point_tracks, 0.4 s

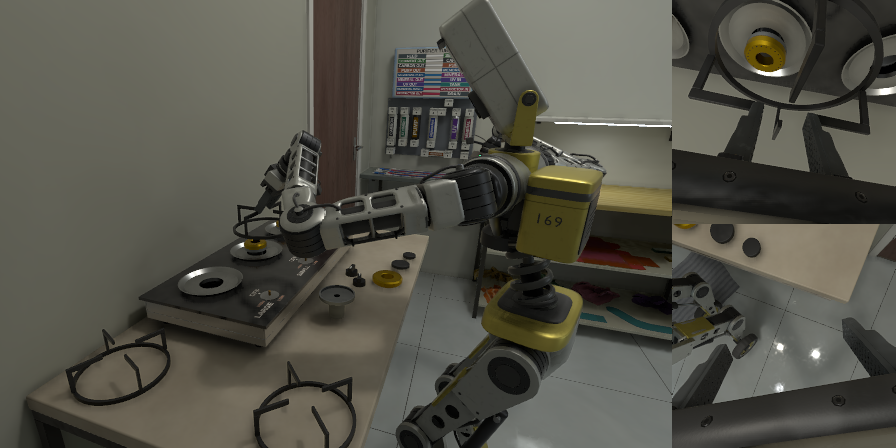R 470 -135 1308, -47 87 18, -23 -31 92, 110. L -192 -48 999, -57 67 47, -39 29 -87, 40. Base. Camera 517, 2 -95 -32
0: (486.9, 154.1, 1.287)
1: (479.4, 189.0, 1.248)
2: (458.5, 180.9, 1.368)
10: (286.3, 172.3, 0.942)
11: (257.3, 208.0, 0.973)
12: (269.8, 202.5, 1.025)
base: (0.000, 0.000, 0.000)

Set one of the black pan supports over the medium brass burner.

0: (487.0, 154.1, 1.287)
1: (479.5, 189.0, 1.248)
2: (458.6, 180.9, 1.368)
10: (290.5, 168.0, 1.027)
11: (264.7, 199.2, 1.075)
12: (282.7, 194.9, 1.126)
